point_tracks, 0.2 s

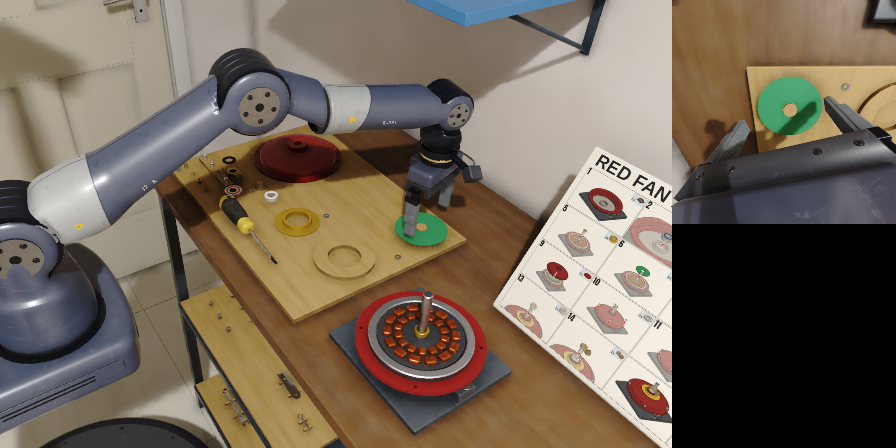R 172 -19 1101, -4 78 62, -63 47 -62, 110. Base. Camera 715, 3 -78 -62
0: (436.4, 158.1, 1.026)
1: (445.1, 197.4, 1.141)
2: (407.7, 229.2, 1.060)
base: (0.000, 0.000, 0.000)

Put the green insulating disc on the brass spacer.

0: (432.6, 163.1, 1.029)
1: (441.7, 201.7, 1.144)
2: (404.2, 233.8, 1.064)
